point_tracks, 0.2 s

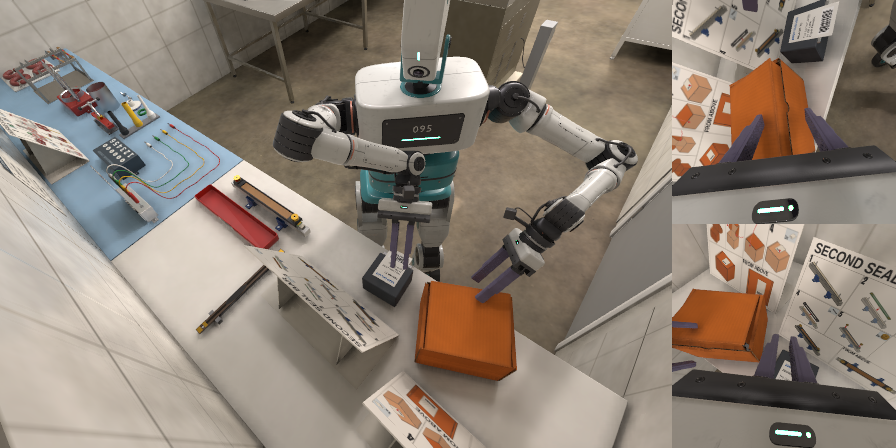R 167 103 845, -6 98 19, -95 -11 29, 20. L 377 165 845, -50 71 50, 25 -43 87, 77. Base. Camera 975, -11 -58 -81
0: (402.9, 217.4, 0.822)
1: (406.3, 263.5, 0.839)
2: (390.7, 261.2, 0.851)
10: (514.3, 255.5, 0.785)
11: (476.5, 275.3, 0.887)
12: (481.4, 297.3, 0.803)
base: (0.000, 0.000, 0.000)

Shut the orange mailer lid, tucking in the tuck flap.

0: (402.9, 217.5, 0.822)
1: (406.3, 263.6, 0.839)
2: (390.8, 261.4, 0.851)
10: (511.8, 258.6, 0.802)
11: (474.9, 277.3, 0.904)
12: (479.5, 299.3, 0.820)
